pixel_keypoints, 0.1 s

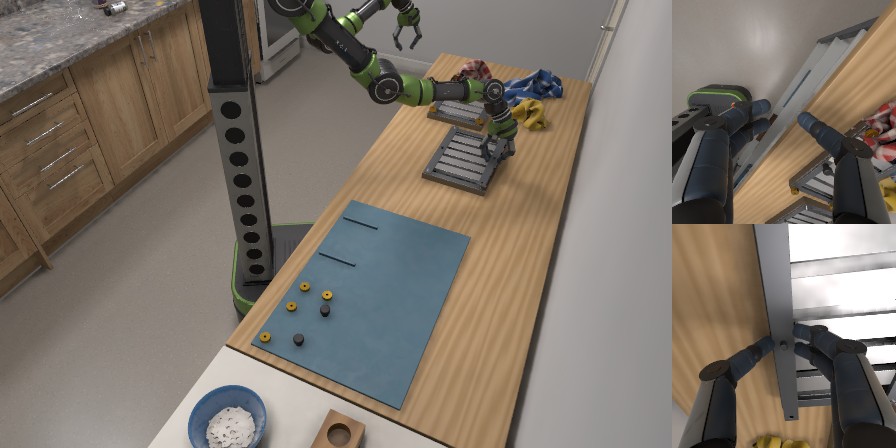R 523 -219 1665, -2 73 69, -89 -33 32, 19, tips 0 -19 145, 12 17 146, -12 17 146. L 288 -734 2072, 0 73 69, 100 -3 2, 30, tips 0 24 145, 12 -23 146, -12 -23 147. Base. Camera 1904, 0 -72 -69

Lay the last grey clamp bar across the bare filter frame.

R665354501660402502653399499t500514495i500487495m500488495 L571189500575233500562233500t500499500i500500500m500500500 B500500500
